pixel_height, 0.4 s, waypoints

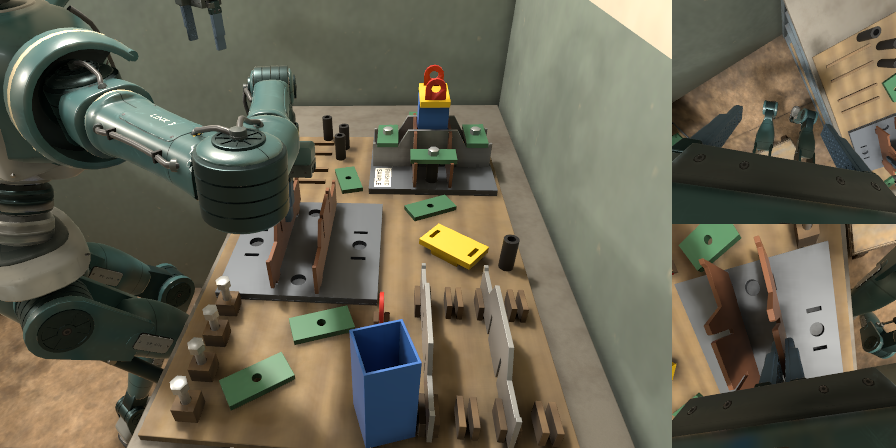R -112 460 648, -2 98 -18, -99 0 11, 6. L -302 282 1076, 0 100 0, 68 0 -73, 110. Base. Camera 549, -3 60 80, 100 5 0

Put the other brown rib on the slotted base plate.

R284216082501500500494 L205038266 B500500500
